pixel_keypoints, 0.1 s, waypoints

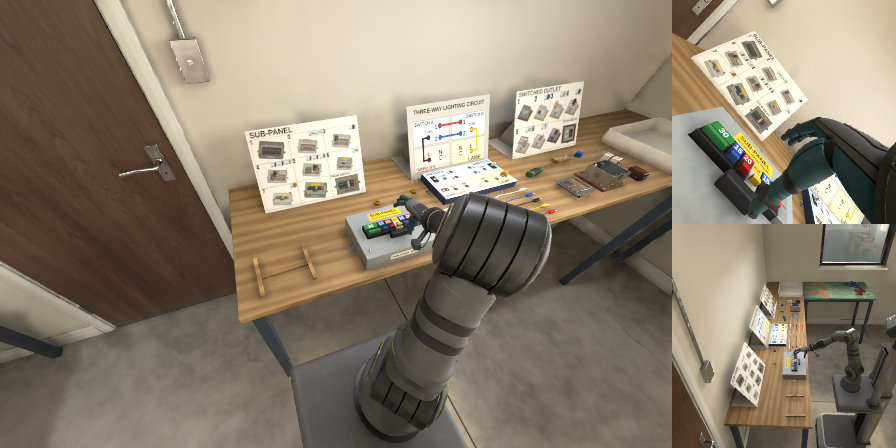R 204 -20 745, -11 30 95, -34 -91 24, 81, tips 13 -9 104, 20 84 105, 5 87 105. Base. Camera 681, 0 -68 -74

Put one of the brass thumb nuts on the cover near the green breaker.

R564417618560468582550442593t500514501i500490500m500487500 B500500500
